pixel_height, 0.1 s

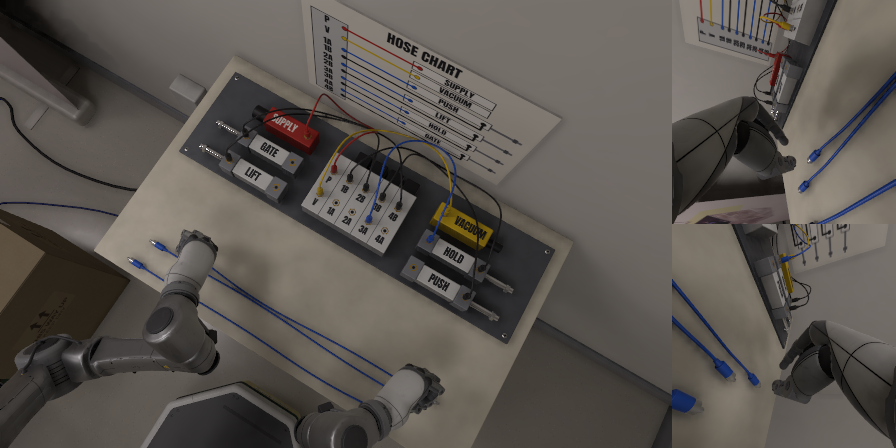R 172 1020 -90, 59 78 -24, 51 -12 85, 10, tips 16 32 134, 17 69 135, 7 47 80, -11 43 71. L -296 1019 191, -47 79 40, -52 11 -85, 10, tips 16 -32 134, 17 -69 135, 7 -47 80, -11 -43 71. Base. Camera 1087, 0 97 23, 100 0 0

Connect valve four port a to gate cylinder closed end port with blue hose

R425395064498500500499t500499500i500500500m500500500r500500500 L187249064501502503499t500500500i500500500m500500500r500499499
